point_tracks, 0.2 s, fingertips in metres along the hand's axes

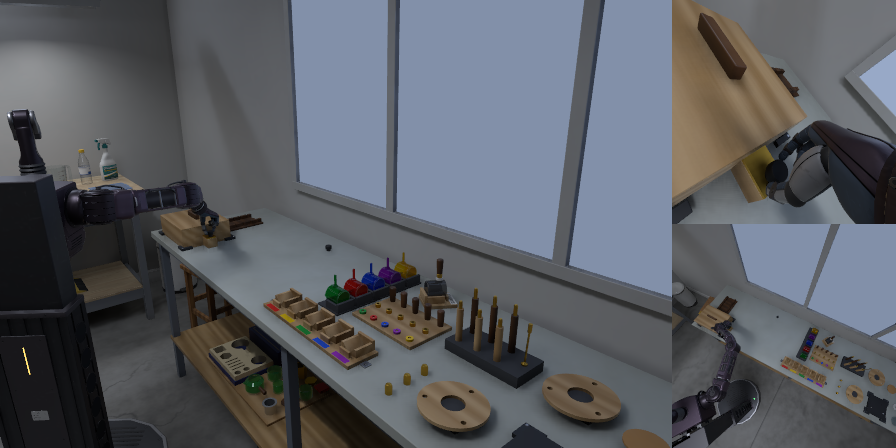R -541 29 2083, 2 95 31, 54 -27 80, 18, tips 11 18 105, 14 60 105, 5 38 58, -8 34 53, -18 34 47. Base. Camera 732, -2 -95 -31
0: (206.0, 202.7, 2.046)
1: (205.5, 230.9, 2.068)
2: (212.2, 228.4, 2.098)
3 thumb: (0.011, 0.018, 0.105)
4 index: (0.014, 0.060, 0.105)
5 middle: (0.005, 0.038, 0.058)
6 ring: (-0.008, 0.034, 0.053)
7 little: (-0.018, 0.034, 0.047)
base: (0.000, 0.000, 0.000)

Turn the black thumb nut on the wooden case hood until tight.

0: (206.0, 202.7, 2.046)
1: (206.2, 230.7, 2.071)
2: (211.5, 228.7, 2.095)
3 thumb: (-0.004, 0.024, 0.105)
4 index: (0.028, 0.054, 0.105)
